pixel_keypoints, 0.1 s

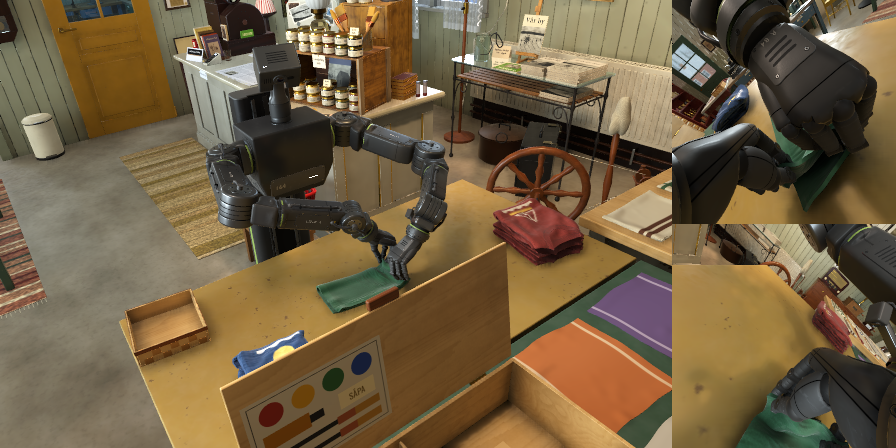R 134 98 1460, 8 85 51, 89 -29 35, 0, tips 11 31 105, 18 42 105, 2 44 108, -10 39 102, -23 40 92. L 174 137 1390, 8 85 51, 85 -33 42, 0, tips 13 -36 105, 18 -45 106, 2 -43 105, -11 -38 102, -24 -40 92. Base. Camera 888, -8 -85 -52

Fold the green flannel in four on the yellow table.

R542491493539547493547543495t508543472i496475485m503483490r500500500l500500500 L559513493563566494557570494t507459472i497525487m502510494r500500500l500500500 B500500500
